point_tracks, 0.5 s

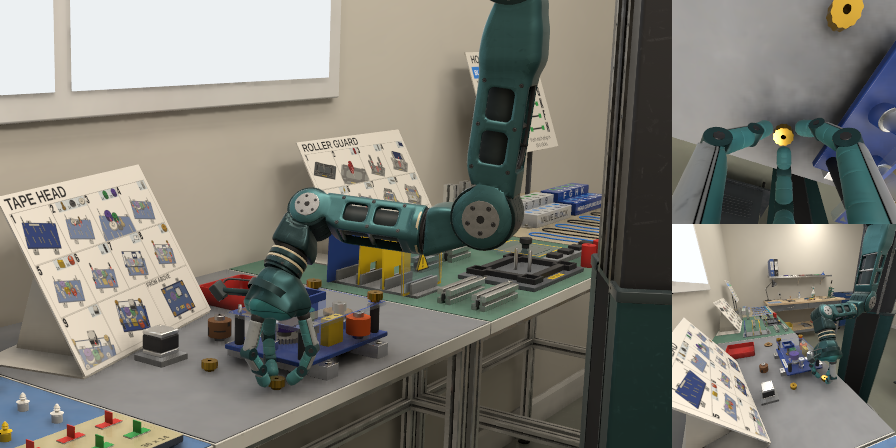R -88 222 1654, -3 98 18, 68 -12 72, 31, tips 0 -24 152, 21 12 152, -20 12 152. Base. Camera 1401, 3 -98 -19
0: (276.7, 293.9, 1.632)
1: (262.9, 376.4, 1.635)
2: (287.7, 368.9, 1.673)
3: (0.000, -0.024, 0.152)
4: (0.021, 0.012, 0.152)
5: (-0.020, 0.012, 0.152)
base: (0.000, 0.000, 0.000)

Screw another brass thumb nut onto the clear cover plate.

0: (276.7, 298.9, 1.633)
1: (265.6, 380.3, 1.641)
2: (284.8, 374.5, 1.670)
3: (0.000, -0.017, 0.152)
4: (0.014, 0.008, 0.152)
5: (-0.014, 0.008, 0.152)
